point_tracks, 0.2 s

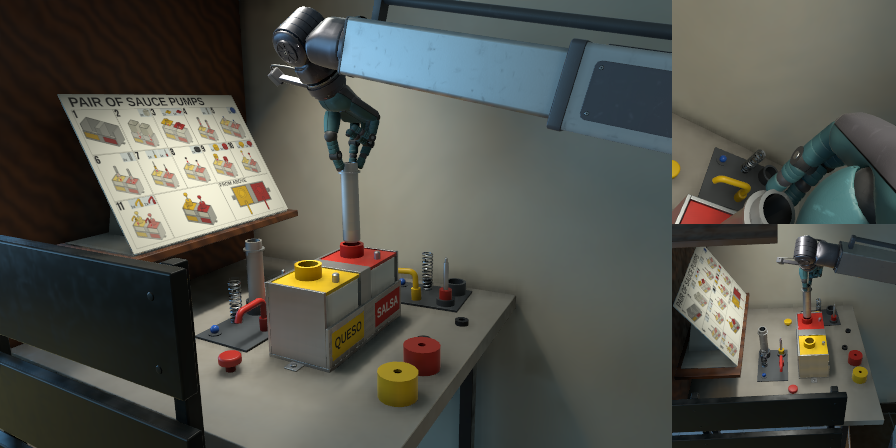R 23 -110 919, 3 97 23, 72 -18 67, 24, tips 16 27 122, 24 65 123, 7 66 123, -7 29 64, -17 31 57. Base. Camera 388, -3 -98 -22
0: (346.5, 90.8, 0.892)
1: (339.4, 161.9, 0.904)
2: (356.8, 159.5, 0.934)
3: (0.016, 0.027, 0.122)
4: (0.024, 0.065, 0.123)
5: (0.007, 0.066, 0.123)
6: (-0.007, 0.029, 0.064)
7: (-0.017, 0.031, 0.057)
base: (0.000, 0.000, 0.000)

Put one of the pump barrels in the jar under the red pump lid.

0: (346.5, 93.9, 0.894)
1: (342.3, 164.4, 0.911)
2: (353.9, 162.7, 0.930)
3: (0.019, 0.052, 0.113)
4: (0.022, 0.051, 0.120)
5: (0.006, 0.055, 0.118)
6: (-0.008, 0.028, 0.063)
7: (-0.016, 0.031, 0.058)
